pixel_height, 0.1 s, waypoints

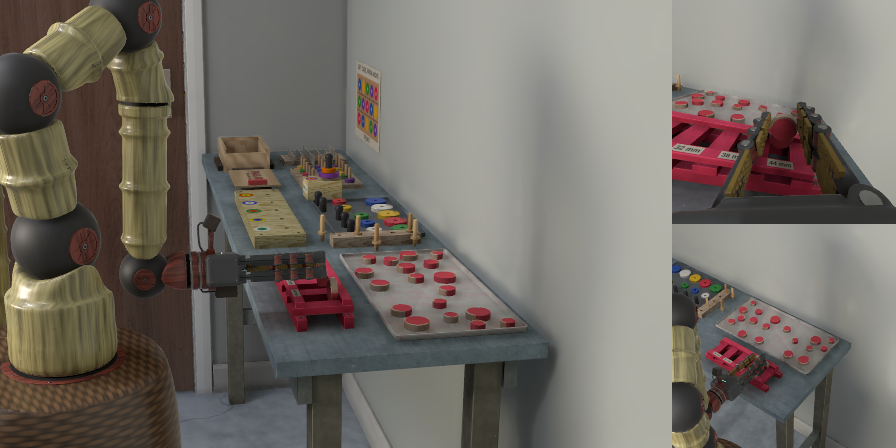R -39 507 1581, 98 0 19, 19 -25 -95, 39. Base. Camera 600, 0 27 96, 100 -1 0

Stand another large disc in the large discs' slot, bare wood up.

R311263093500500500491
